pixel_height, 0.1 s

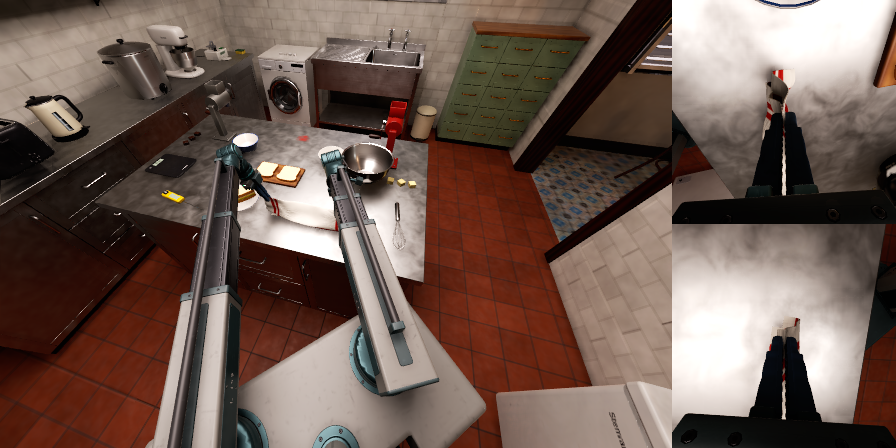R 39 686 602, 22 96 -15, -27 -9 -96, 3. L -295 683 691, 30 95 8, 27 -17 95, 3. Camera 783, 0 78 62, 100 0 0

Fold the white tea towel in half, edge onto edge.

R344214091500500499497 L267198094500500499497
